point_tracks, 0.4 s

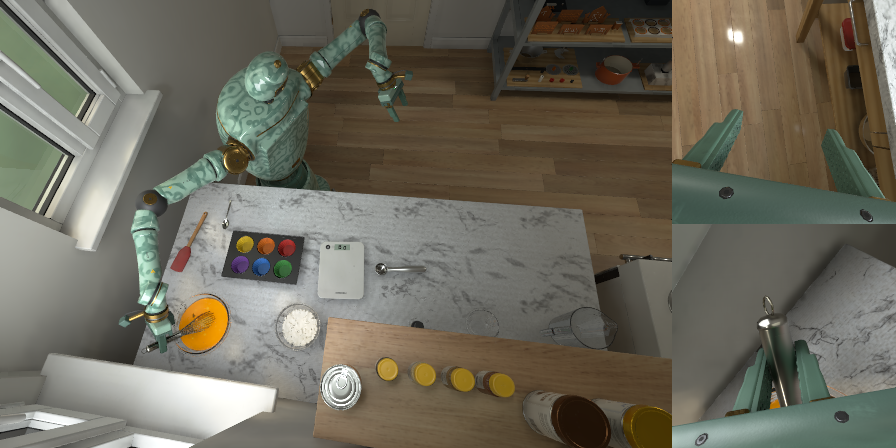R -572 400 1057, -10 91 39, -69 -34 63, 22. L 253 -444 1264, 50 54 68, -44 83 -33, 78. Base. Camera 2055, -8 -39 -92
0: (156.1, 315.7, 1.010)
1: (162.9, 348.8, 1.044)
2: (158.4, 341.3, 1.071)
10: (387.4, 84.4, 1.183)
11: (394.6, 118.8, 1.248)
12: (404.1, 100.9, 1.280)
base: (0.000, 0.000, 0.000)

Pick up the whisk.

0: (164.2, 305.2, 1.005)
1: (158.1, 335.9, 1.041)
2: (156.5, 331.4, 1.053)
10: (387.5, 84.4, 1.183)
11: (394.7, 118.8, 1.248)
12: (404.1, 100.9, 1.280)
